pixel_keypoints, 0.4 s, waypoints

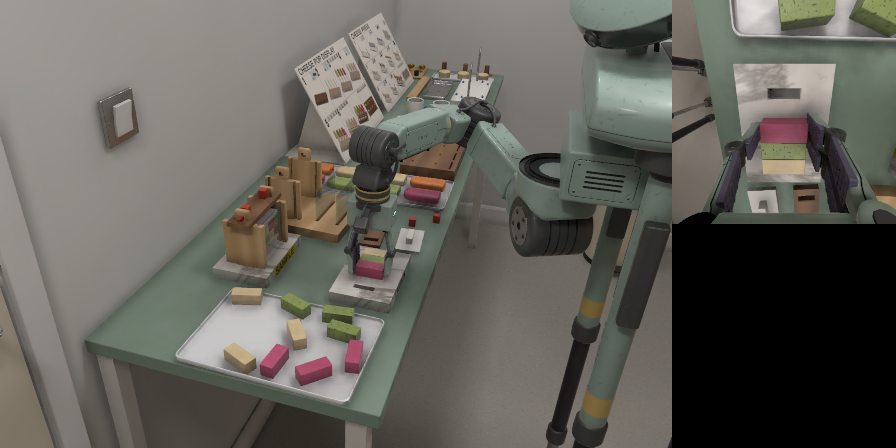R 68 78 1172, 0 87 49, -94 -16 29, 55. Base. Camera 694, 0 -87 -49

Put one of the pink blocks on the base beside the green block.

R535479500555565499512553502 B500500500
